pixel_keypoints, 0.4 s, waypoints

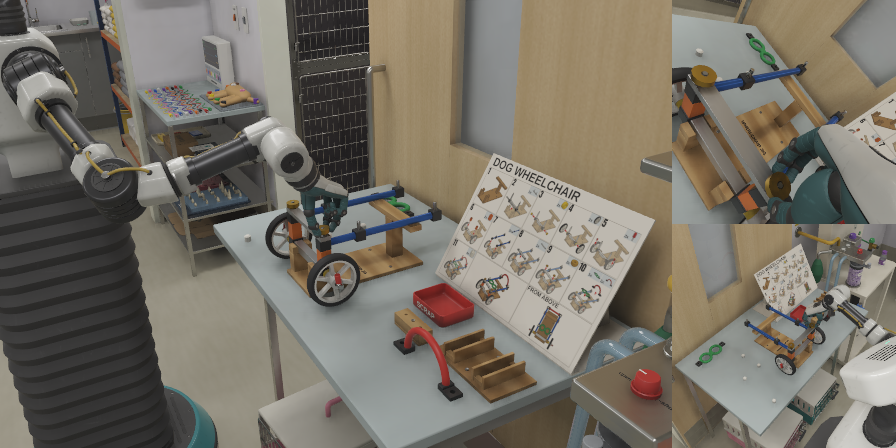R -27 8 1331, 5 91 41, 64 -34 68, 21, tips 13 28 124, 24 65 125, 6 64 124, -10 40 62, -21 40 56. Base. Camera 734, -5 -91 -42

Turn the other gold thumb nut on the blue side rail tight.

R483423500480504510492502492t504504499i499495499m500498499r500500497l500500497 B500500500
